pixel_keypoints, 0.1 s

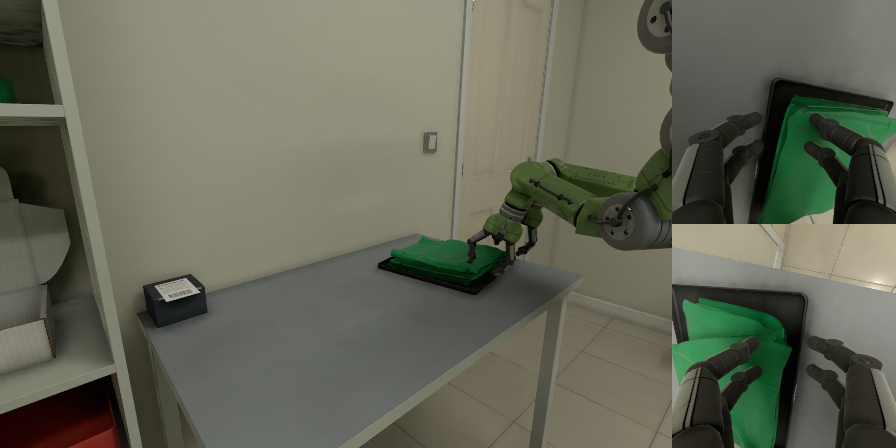R 561 68 1145, -22 84 49, 77 46 -44, 52, tips 19 -34 147, 18 34 146, -18 34 146, -18 -34 146. L 412 109 984, -26 86 43, -81 -44 39, 52, tips 19 35 146, 18 -32 147, -18 -32 147, -18 33 146. Base. Camera 1232, -2 -97 -24

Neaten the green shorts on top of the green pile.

R689474497659515498685532493t500500499i500501500m500500500r500500500 L666493497633540498662559494t500500500i500498500m500498500r500502500 B500500500
